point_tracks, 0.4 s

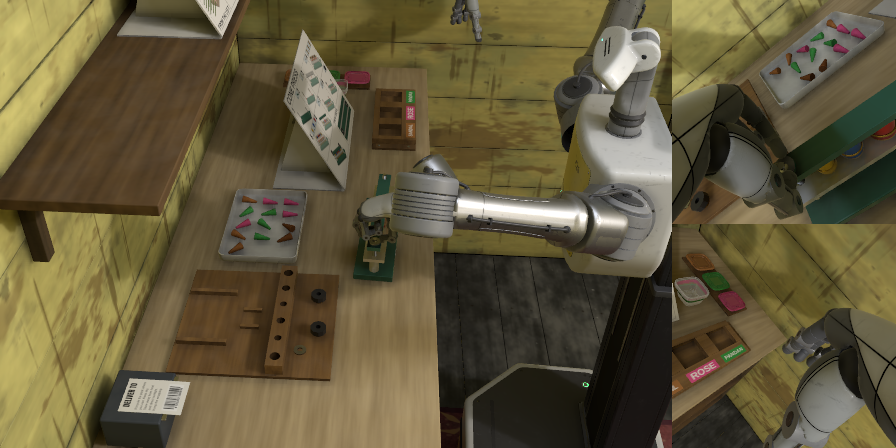R 346 -521 2068, 0 79 61, -31 -58 75, 104, tips 9 -10 133, 25 112 135, 7 113 135, -11 113 131. L 89 35 1725, -2 76 65, 98 14 -13, 7, tips 17 -35 123, 18 -69 124, 7 -49 68, -11 -47 60. Base. Camera 1189, 0 -79 -61
0: (469.6, -16.8, 1.994)
1: (475.1, 36.6, 2.021)
2: (455.0, 18.4, 2.114)
3: (0.009, -0.010, 0.133)
4: (0.025, 0.112, 0.135)
5: (0.007, 0.113, 0.135)
6: (-0.011, 0.113, 0.131)
10: (377.9, 196.3, 1.647)
11: (381.0, 239.4, 1.724)
12: (368.9, 237.7, 1.727)
13: (0.017, -0.035, 0.123)
14: (0.018, -0.069, 0.124)
15: (0.007, -0.049, 0.068)
16: (-0.011, -0.047, 0.060)
base: (0.000, 0.000, 0.000)

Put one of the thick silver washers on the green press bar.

10: (377.9, 193.0, 1.642)
11: (381.9, 236.5, 1.718)
12: (368.0, 234.5, 1.722)
13: (0.017, -0.031, 0.123)
14: (0.018, -0.072, 0.124)
15: (0.007, -0.048, 0.072)
16: (-0.011, -0.045, 0.063)
